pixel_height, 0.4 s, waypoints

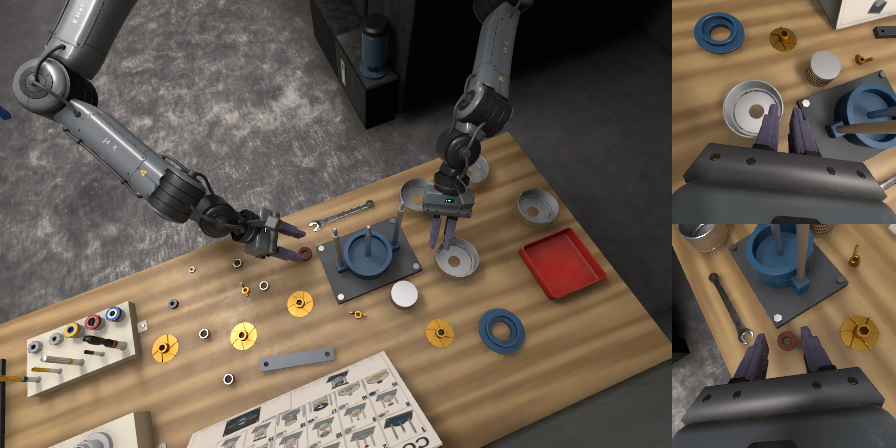R -143 765 304, 64 77 -1, -3 0 -100, 46. L 175 752 298, -10 77 -64, -99 0 15, 18. Base. Camera 821, -6 90 42, 100 7 0

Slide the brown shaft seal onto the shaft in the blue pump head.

R304251020 L436253036 B500500500
